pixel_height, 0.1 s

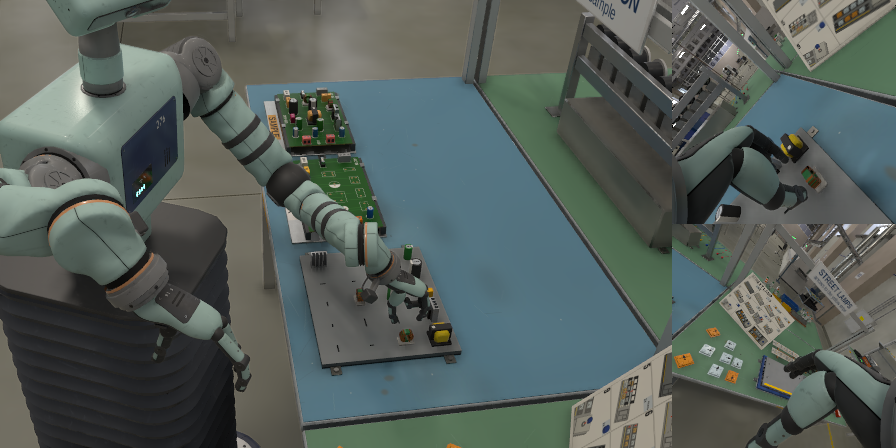R -123 619 560, 0 100 0, 96 0 -27, 81, tips 13 -10 103, 18 89 104, 3 90 105. L 175 981 1024, 0 100 1, -99 0 -17, 22, tips 13 -16 105, 13 -63 106, 5 -37 62. Base. Camera 1040, 2 60 80, 100 -4 0

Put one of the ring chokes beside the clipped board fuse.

R199364422 L408321051499500500501t500500500i500500500m500500500 B500500500
